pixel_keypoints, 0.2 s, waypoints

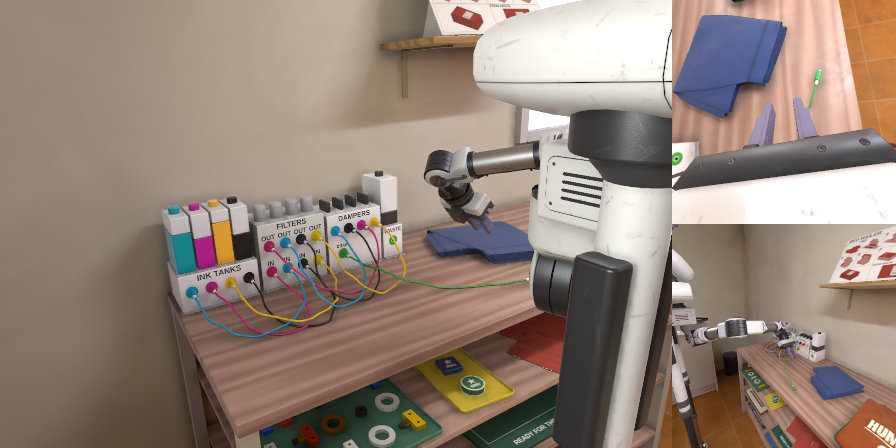R 360 6 1165, 59 56 58, 57 22 -79, 27. Base. Camera 532, -6 -95 -31

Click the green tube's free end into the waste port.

R634473510653513500666521497 B500500500
